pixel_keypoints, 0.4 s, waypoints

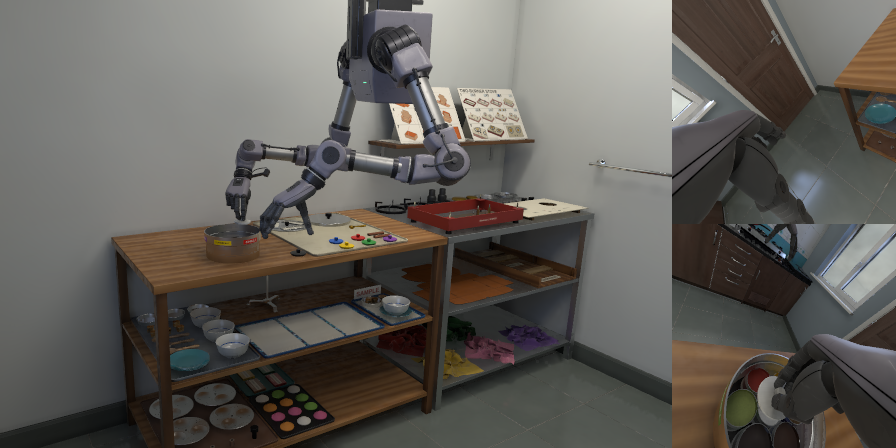R -330 -27 1943, -3 98 19, -10 19 -98, 6, tips 15 35 124, 21 56 126, 5 55 125, -12 42 56, -28 40 51. L -123 19 1405, -3 97 24, 98 -3 22, 96, tips 15 12 123, 26 -105 124, 5 -106 125, -16 -106 122, -40 -102 103. Base. Camera 593, 3 -97 -24

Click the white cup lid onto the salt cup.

R397443494397492491396494497t504527489i499484493m500489494r500501500l500499501 L451441500473509500429510500 B500500500
